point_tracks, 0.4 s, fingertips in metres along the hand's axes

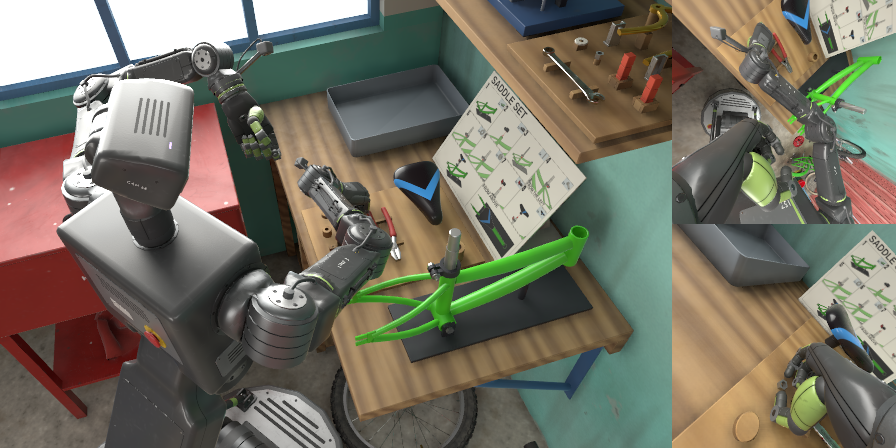R 43 -30 1496, 7 65 76, 83 -46 31, 11, tips 18 28 106, 18 66 107, 7 43 74, -10 40 66, -21 39 60. L -123 -137 1080, 38 75 -54, -30 -45 -84, 9, tips 17 -30 106, 18 -64 108, 7 -44 74, -10 -40 66, -22 -39 59. Base. Camera 1898, -5 -65 -75
0: (348.8, 180.4, 1.405)
1: (346.2, 214.6, 1.491)
2: (355.9, 209.3, 1.501)
3 thumb: (0.018, 0.028, 0.106)
4 index: (0.018, 0.066, 0.107)
5 middle: (0.007, 0.043, 0.074)
6 ring: (-0.010, 0.040, 0.066)
7 little: (-0.021, 0.039, 0.060)
10: (252.5, 111.9, 1.145)
11: (268.3, 147.8, 1.068)
12: (274.2, 156.0, 1.092)
13 thumb: (0.017, -0.030, 0.106)
14 index: (0.018, -0.064, 0.108)
15 middle: (0.007, -0.044, 0.074)
16 ring: (-0.010, -0.040, 0.066)
17 little: (-0.022, -0.039, 0.059)
base: (0.000, 0.000, 0.000)

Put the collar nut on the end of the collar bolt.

0: (348.9, 180.9, 1.407)
1: (346.4, 215.0, 1.493)
2: (355.9, 209.8, 1.503)
3 thumb: (0.018, 0.028, 0.107)
5 middle: (0.007, 0.043, 0.075)
10: (252.5, 111.9, 1.145)
11: (268.3, 147.7, 1.068)
12: (274.2, 156.1, 1.092)
13 thumb: (0.017, -0.030, 0.107)
14 index: (0.018, -0.064, 0.107)
15 middle: (0.007, -0.044, 0.073)
16 ring: (-0.010, -0.041, 0.066)
17 little: (-0.021, -0.039, 0.059)
